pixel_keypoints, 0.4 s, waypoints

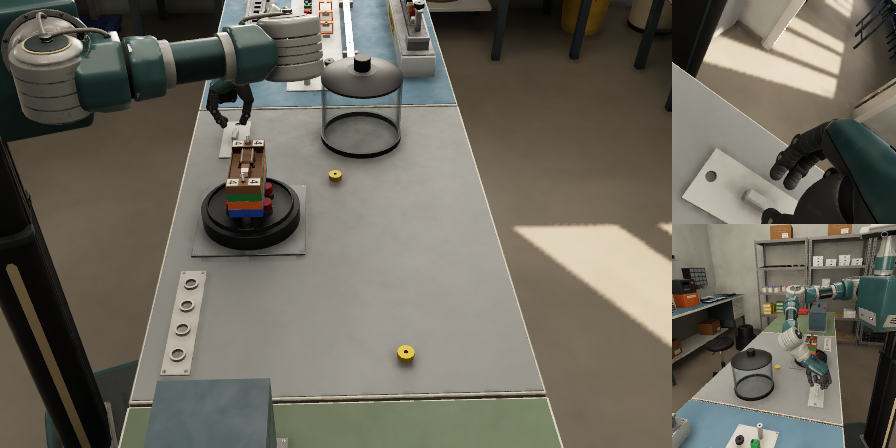R -217 -220 1471, 1 76 64, -100 2 -2, 24, tips 15 27 124, 24 66 125, 6 67 125, -10 40 66, -21 39 59. Base. Camera 832, 0 -76 -65

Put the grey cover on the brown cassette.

R392286515405361513392362514t500508500i500492500m500492500r500500500l500500500 B500500500
